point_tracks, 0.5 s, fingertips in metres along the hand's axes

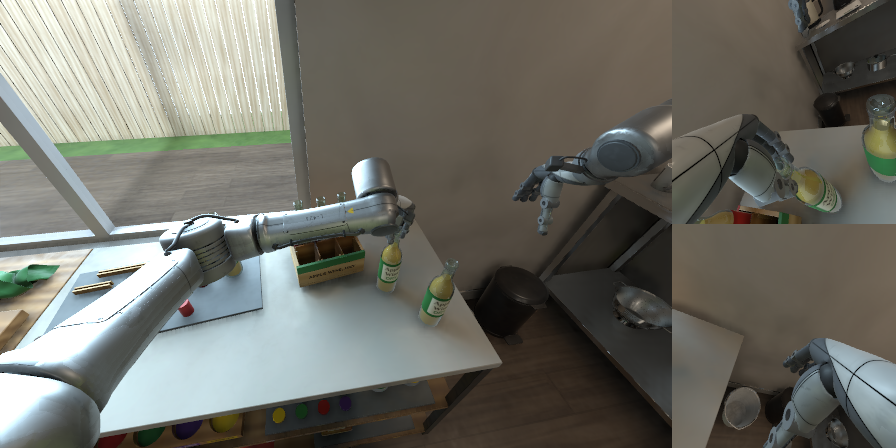R 438 -29 580, 0 76 65, 22 -63 75, 104, tips 9 -10 133, 25 112 135, 7 113 135, -11 113 131. L 159 30 680, 1 76 65, -68 48 -55, 22, tips 15 -30 135, 26 -68 136, 7 -69 136, -11 -43 71. Base. Camera 1487, 0 -76 -65
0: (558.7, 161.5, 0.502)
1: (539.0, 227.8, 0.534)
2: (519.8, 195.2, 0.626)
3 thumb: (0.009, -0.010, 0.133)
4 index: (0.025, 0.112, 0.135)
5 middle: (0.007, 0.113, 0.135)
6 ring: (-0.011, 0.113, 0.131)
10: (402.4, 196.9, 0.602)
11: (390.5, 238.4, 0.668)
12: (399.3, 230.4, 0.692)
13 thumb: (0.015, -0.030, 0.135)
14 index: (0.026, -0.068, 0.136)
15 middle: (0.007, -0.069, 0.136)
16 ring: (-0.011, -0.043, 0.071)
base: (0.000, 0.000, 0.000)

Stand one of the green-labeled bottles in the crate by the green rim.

0: (558.7, 161.5, 0.503)
1: (539.0, 227.9, 0.534)
2: (519.8, 195.2, 0.626)
10: (402.3, 197.1, 0.602)
11: (392.3, 236.9, 0.673)
12: (397.4, 232.2, 0.687)
13 thumb: (0.019, -0.061, 0.123)
14 index: (0.024, -0.052, 0.131)
15 middle: (0.006, -0.054, 0.129)
16 ring: (-0.011, -0.043, 0.068)
